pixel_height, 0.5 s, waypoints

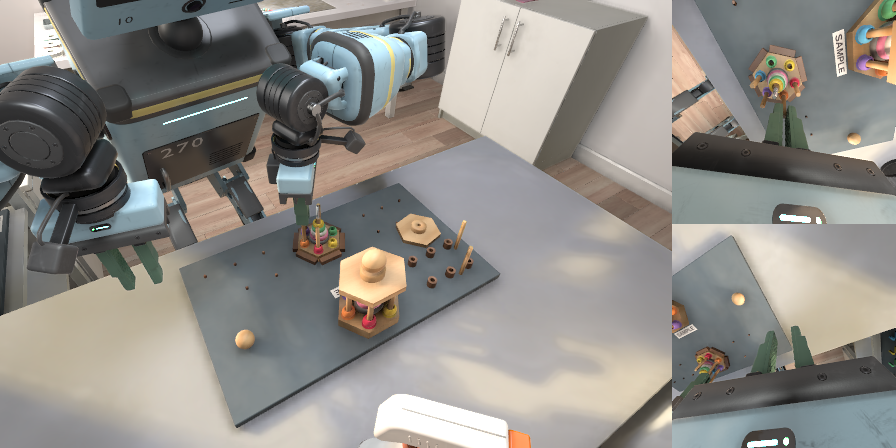R -237 365 276, 0 100 0, -95 0 -31, 21. L -54 428 449, 0 100 0, -3 0 -100, 6. Base. Camera 531, 0 71 71, 100 -1 0

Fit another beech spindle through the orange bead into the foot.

L302223081500500500495 B500500500
